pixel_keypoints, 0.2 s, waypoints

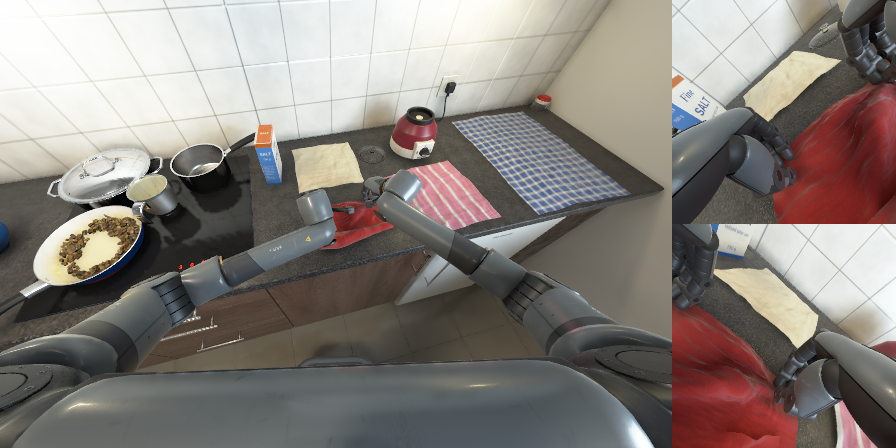R 116 -76 792, -3 51 86, -33 -82 47, 0, tips 17 43 120, 24 55 123, 6 58 123, -13 55 121. L -50 -36 761, -1 51 86, 14 85 -50, 8, tips 17 -36 123, 25 -61 124, 6 -60 125, -14 -59 121. Base. Head -2 55. Camera 1520, 0 -57 -82

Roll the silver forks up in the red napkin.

R538431502533469502531463502t501508497i500494498m500497499r500500500 L482450505485487507484480501t501490497i500506499m500504499r500504500 B500500500
